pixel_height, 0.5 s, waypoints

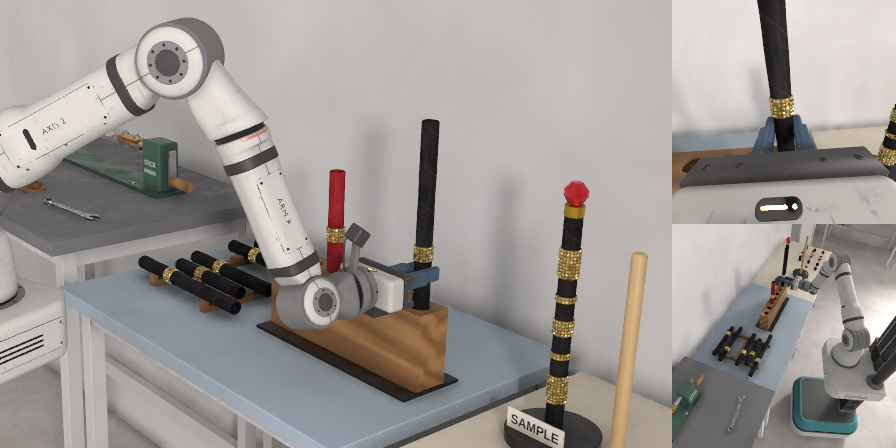R 147 533 1520, 76 0 65, 65 0 -76, 24. Camera 720, 1 29 96, 100 -3 0

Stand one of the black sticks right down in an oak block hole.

R422285163500500500494
